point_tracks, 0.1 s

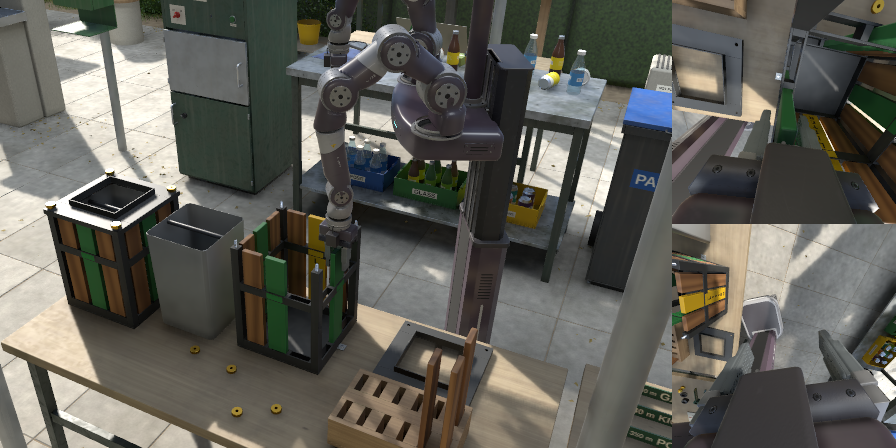R 6 -426 2080, -2 86 51, -1 -51 86, 94. L 4 107 1811, -2 86 51, -90 -24 36, 37. Base. Camera 1323, 2 -86 -51
0: (337.8, 51.5, 2.018)
1: (337.2, 95.2, 2.031)
2: (336.7, 83.0, 2.129)
10: (337.5, 224.5, 1.749)
11: (327.2, 259.1, 1.821)
12: (345.9, 264.5, 1.800)
base: (0.000, 0.000, 0.000)

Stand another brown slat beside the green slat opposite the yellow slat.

0: (337.9, 51.4, 2.018)
1: (337.3, 95.1, 2.031)
2: (336.8, 83.0, 2.129)
10: (337.6, 223.3, 1.747)
11: (327.5, 258.0, 1.819)
12: (346.1, 263.4, 1.798)
